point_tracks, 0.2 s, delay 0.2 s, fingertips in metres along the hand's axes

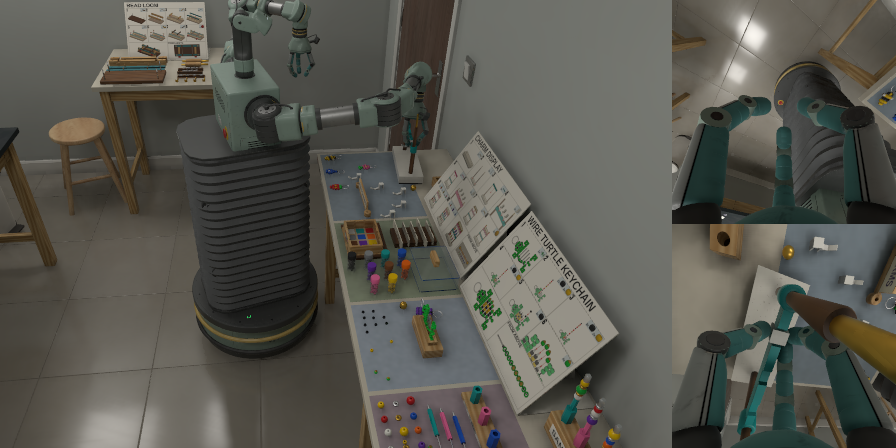R 271 -302 1939, -7 91 41, -99 -12 11, 14, tips 0 -24 148, 9 6 147, -8 6 147. L -148 -626 2186, -3 80 60, 95 21 -23, 32, tips 0 24 146, 21 -12 147, -21 -12 147. Base. Camera 1867, 3 -79 -61
0: (413.1, 107.9, 1.890)
1: (413.5, 141.1, 1.937)
2: (404.3, 140.2, 1.941)
3 thumb: (0.000, -0.024, 0.148)
4 index: (0.009, 0.006, 0.147)
5 middle: (-0.008, 0.006, 0.147)
10: (298.8, 42.3, 2.114)
11: (305.0, 72.3, 2.180)
12: (293.2, 70.5, 2.192)
13 thumb: (0.000, 0.024, 0.146)
14 index: (0.021, -0.012, 0.147)
15 middle: (-0.021, -0.012, 0.147)
base: (0.000, 0.000, 0.000)

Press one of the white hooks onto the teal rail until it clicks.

0: (413.0, 108.6, 1.891)
1: (414.1, 141.8, 1.938)
2: (403.5, 140.7, 1.942)
3 thumb: (0.000, -0.031, 0.147)
4 index: (0.010, 0.006, 0.147)
5 middle: (-0.009, 0.006, 0.147)
10: (298.9, 42.3, 2.113)
11: (305.1, 72.4, 2.180)
12: (293.2, 70.5, 2.192)
